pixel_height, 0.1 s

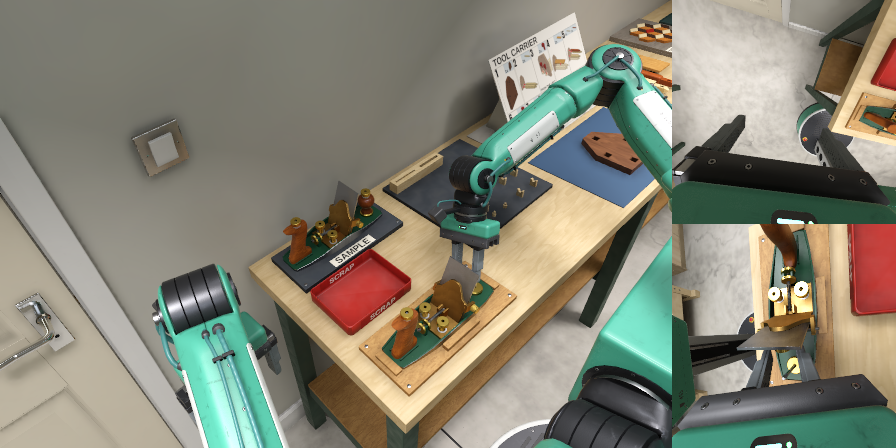R 204 800 671, -6 89 -45, -70 29 66, 34. L -189 634 337, 0 100 0, 72 0 70, 110. Base. Camera 894, -6 69 73, 100 9 0

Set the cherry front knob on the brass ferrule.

R467258117500500500500 L240392260500500500500 B500500500
